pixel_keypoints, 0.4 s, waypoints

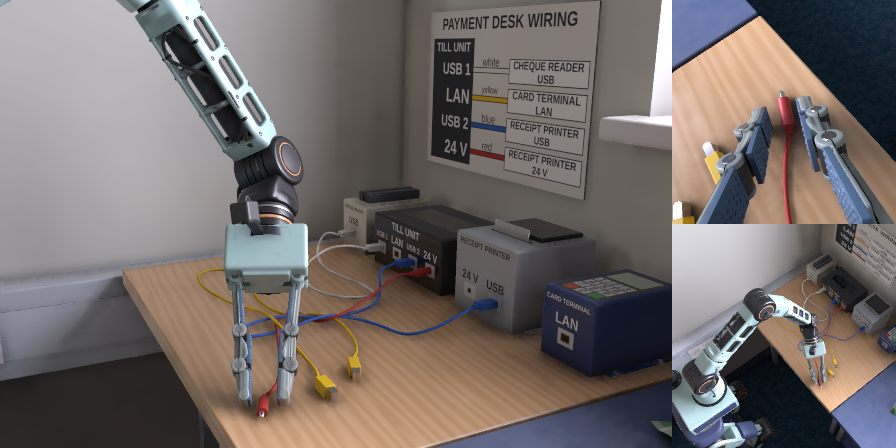R -76 169 761, 3 85 -52, -100 1 -5, 27. Camera 372, 0 -97 -24

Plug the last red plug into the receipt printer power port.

R431586500437737499419737501
